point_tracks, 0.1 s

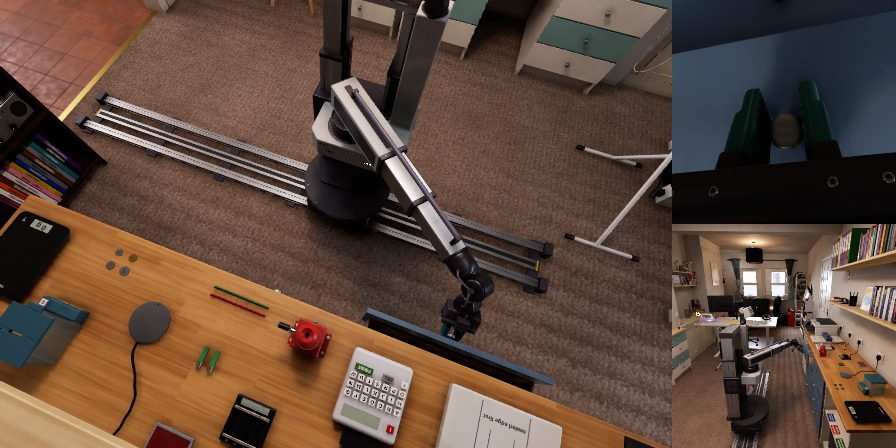R 334 325 988, -25 85 47, 93 34 -12, 26. Base. Camera 1094, 2 -38 -92
0: (466.5, 303.5, 0.931)
1: (441.3, 330.7, 0.990)
2: (456.5, 336.6, 0.985)
base: (0.000, 0.000, 0.000)

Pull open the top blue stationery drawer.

0: (471.1, 283.0, 0.954)
1: (450.5, 312.3, 1.011)
2: (457.0, 314.8, 1.009)
